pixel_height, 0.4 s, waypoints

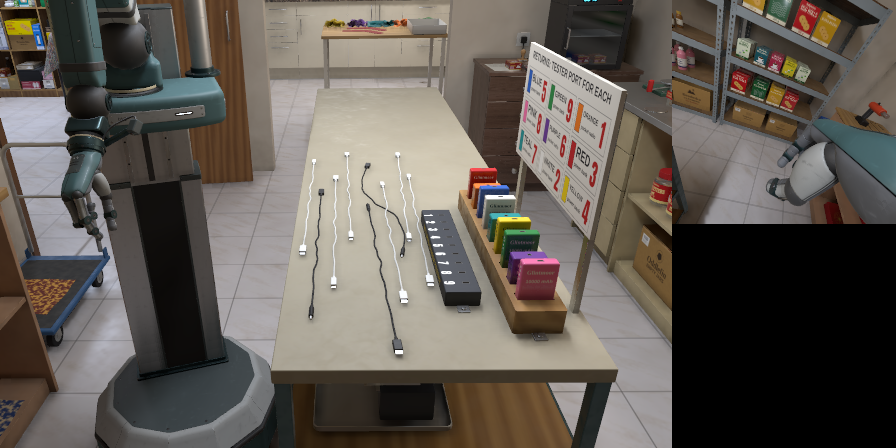R -421 453 885, 28 95 -9, -31 0 -95, 10, tips 15 29 124, 15 65 126, 6 44 75. Base. Camera 639, -1 45 89, 100 1 0

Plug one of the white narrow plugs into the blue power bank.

R103228186500500500501t500500500i500501500m500500500 B515501598
